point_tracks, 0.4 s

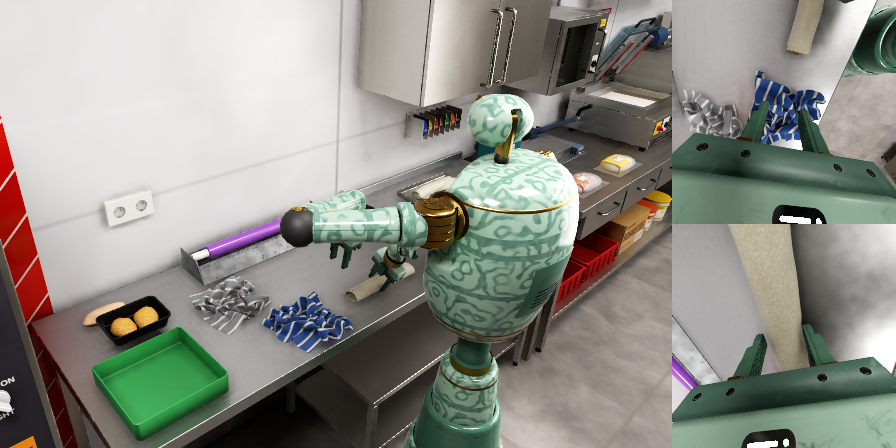R 141 193 1890, -33 62 72, 59 73 -36, 51. L 10 108 1688, -14 80 59, 66 52 -55, 41. Base. Camera 1105, 3 -88 -48
0: (391.0, 259.7, 1.804)
1: (370.4, 272.0, 1.902)
2: (383.4, 288.1, 1.877)
10: (343.9, 227.2, 1.617)
11: (345.0, 264.4, 1.671)
12: (331.5, 253.2, 1.705)
base: (0.000, 0.000, 0.000)

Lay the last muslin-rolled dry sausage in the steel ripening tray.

0: (391.0, 259.7, 1.804)
1: (371.1, 272.8, 1.901)
2: (382.7, 287.1, 1.878)
10: (344.0, 227.2, 1.617)
11: (345.0, 264.4, 1.671)
12: (331.5, 253.2, 1.705)
